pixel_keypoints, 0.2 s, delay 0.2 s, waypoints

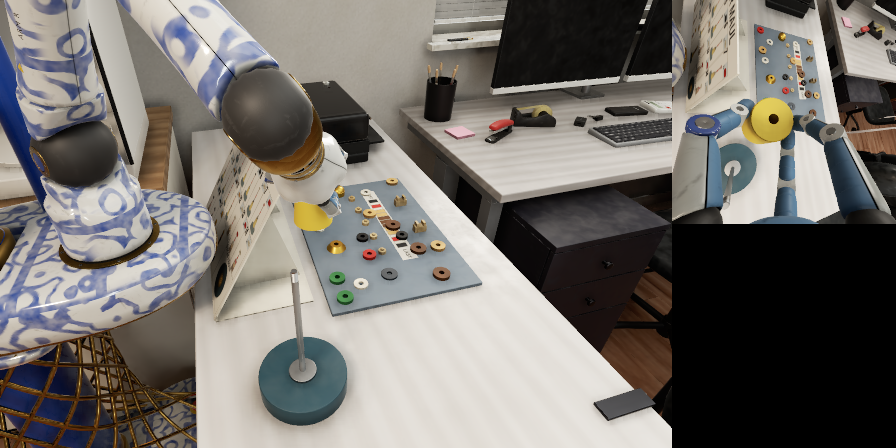R -17 -51 594, 15 15 98, 98 10 -17, 33, tips 0 -46 150, 9 9 147, -9 11 147. Base. Camera 607, -1 -82 -57

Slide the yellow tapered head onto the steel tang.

R449435366461468392491472395t500532491i492481491m509480491 B500500500
